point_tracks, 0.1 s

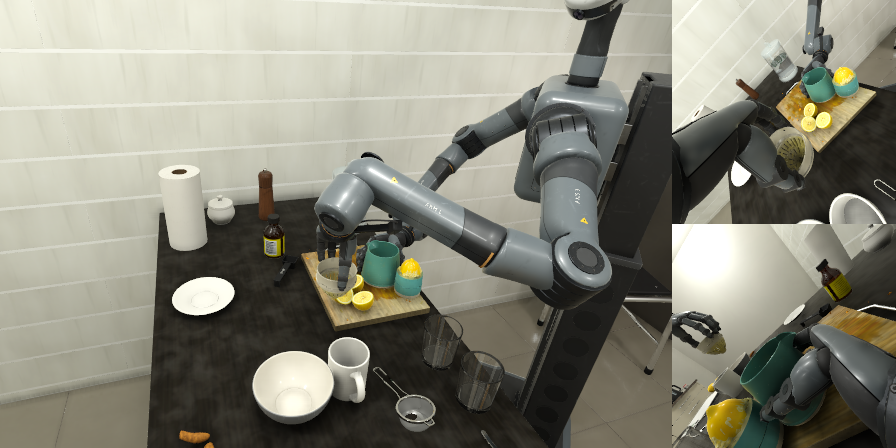R 124 99 1150, -12 59 -80, -99 -9 8, 92, tips 17 -7 123, 29 102 125, 6 101 125, -18 104 122. L 7 89 848, -5 87 49, 10 49 -87, 74, tips 17 -2 124, 28 -90 125, 6 -93 124, -16 -87 121. Camera 702, 5 -88 -48
0: (382.1, 232.7, 1.246)
1: (401.8, 261.9, 1.146)
2: (360.2, 258.1, 1.154)
3: (0.017, -0.007, 0.123)
4: (0.029, 0.102, 0.125)
5: (0.006, 0.101, 0.125)
6: (-0.018, 0.104, 0.122)
10: (342.4, 214.3, 0.790)
11: (341.2, 282.0, 0.808)
12: (336.3, 254.6, 0.889)
13: (0.017, -0.002, 0.124)
14: (0.028, -0.090, 0.125)
15: (0.006, -0.093, 0.124)
16: (-0.016, -0.087, 0.121)

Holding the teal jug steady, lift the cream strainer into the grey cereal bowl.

0: (382.2, 232.8, 1.246)
1: (399.1, 261.8, 1.146)
2: (363.0, 258.4, 1.154)
3: (0.017, 0.004, 0.126)
4: (0.028, 0.094, 0.127)
5: (0.006, 0.098, 0.125)
10: (330.0, 230.2, 0.754)
11: (331.9, 297.9, 0.779)
12: (322.2, 272.8, 0.846)
13: (0.018, -0.017, 0.125)
14: (0.027, -0.082, 0.126)
15: (0.006, -0.088, 0.124)
16: (-0.017, -0.087, 0.121)
